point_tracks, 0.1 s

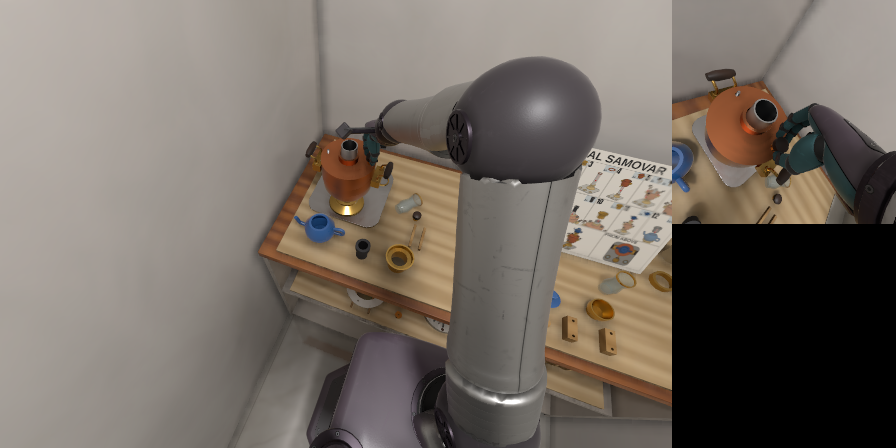R 92 -176 805, 0 52 85, -10 -85 52, 19, tips 14 30 124, 24 64 125, 6 64 125, -10 41 61, -21 40 55. Base. Camera 858, 0 -51 -86
0: (375.7, 117.8, 0.702)
1: (371.6, 160.8, 0.795)
2: (369.2, 149.8, 0.815)
3: (0.014, 0.030, 0.124)
4: (0.024, 0.064, 0.125)
5: (0.006, 0.064, 0.125)
6: (-0.010, 0.041, 0.061)
7: (-0.021, 0.040, 0.055)
base: (0.000, 0.000, 0.000)

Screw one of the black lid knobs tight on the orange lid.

0: (375.8, 118.1, 0.703)
1: (369.3, 158.7, 0.800)
2: (371.5, 152.1, 0.812)
3: (0.017, 0.053, 0.117)
4: (0.023, 0.052, 0.122)
5: (0.006, 0.053, 0.121)
6: (-0.010, 0.041, 0.058)
7: (-0.021, 0.040, 0.053)
